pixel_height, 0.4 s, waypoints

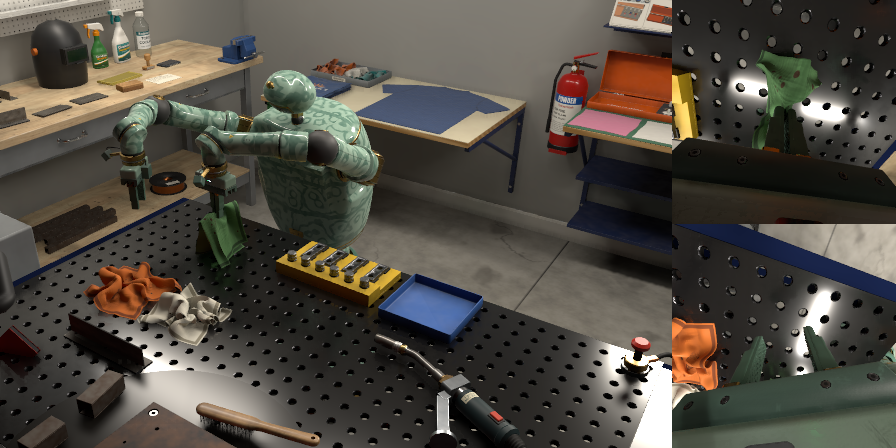R -566 897 1835, 0 100 0, 7 0 100, 50. L -322 890 1749, 0 100 0, -83 -1 56, 3. Base. Camera 1026, 0 47 88, 100 -1 0

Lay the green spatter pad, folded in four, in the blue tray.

R138200129500500500500 L218205160500500500497 B500500500
